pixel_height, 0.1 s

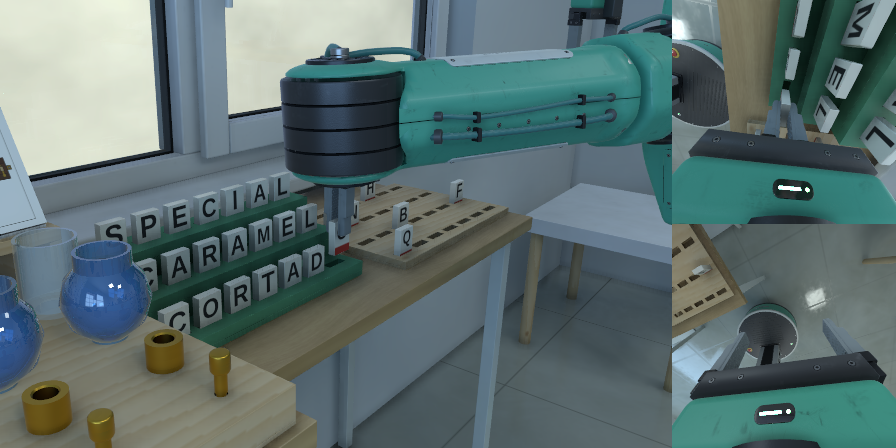R 500 103 1349, 0 100 0, 78 0 63, 110. L 10 319 937, 0 100 0, -79 0 62, 11. Base. Camera 369, 1 32 95, 100 -2 0

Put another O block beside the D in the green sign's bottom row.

R589057266 L333229046500500500489 B500500500
